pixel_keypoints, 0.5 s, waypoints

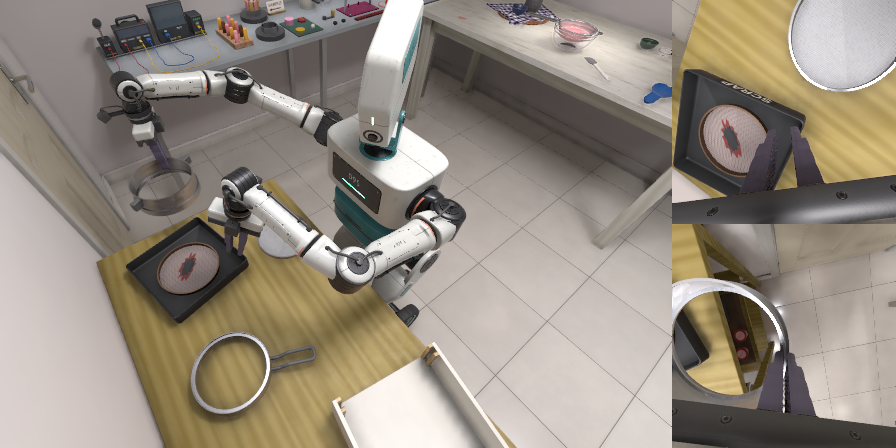R -542 -191 1062, -2 62 78, -29 -75 59, 4. L -276 67 921, -27 59 76, 95 31 10, 20. Base. Camera 1708, 2 -62 -78

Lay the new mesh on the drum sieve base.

R313362500329410502329406497 L465479552469523544459512560 B500500500
